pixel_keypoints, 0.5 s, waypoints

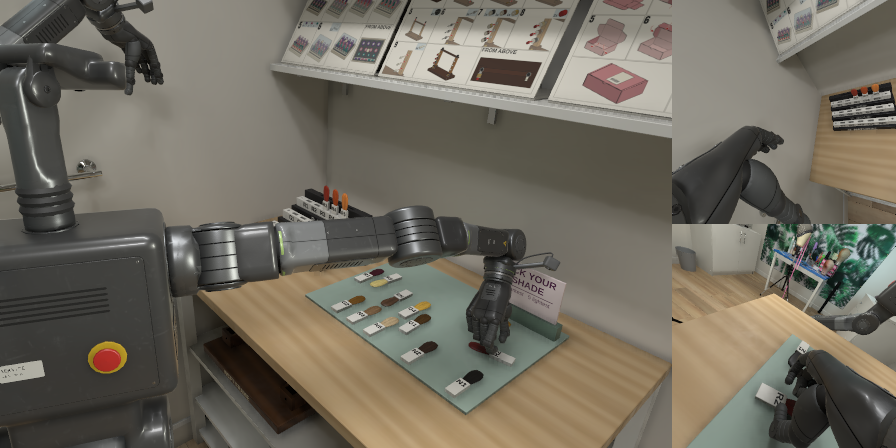R 337 260 994, 13 96 24, -63 27 -73, 16, tips 17 25 106, 17 69 107, 6 44 74, -10 40 66, -22 39 60. L -426 -310 1056, -2 89 46, -20 45 -87, 96, tips 15 12 123, 21 -106 124, 4 -106 125, -13 -107 122, -28 -104 102. Base. Camera 650, 3 -92 -39

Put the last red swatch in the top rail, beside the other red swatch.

R654619510662689512654704508t500500500m500500500l500500500 L299203500 B500500500
